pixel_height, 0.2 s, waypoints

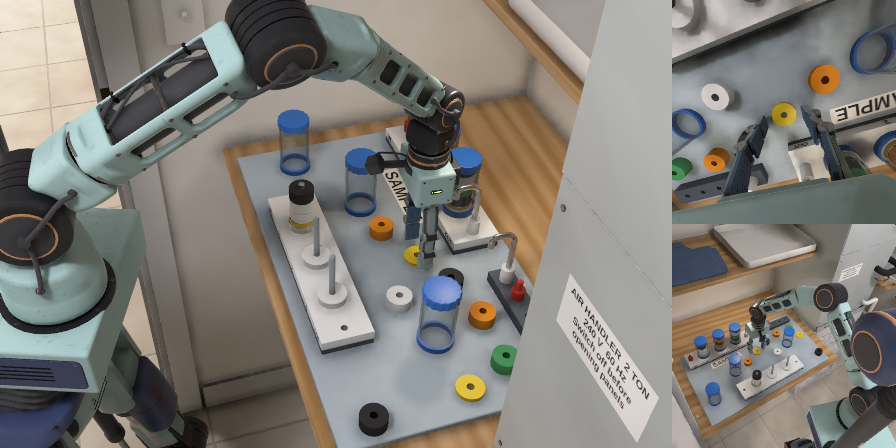R 145 941 964, 0 100 0, -24 0 97, 60. Base. Camera 989, 0 68 73, 100 -1 0

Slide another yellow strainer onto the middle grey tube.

R417247037500500500500 B500500500
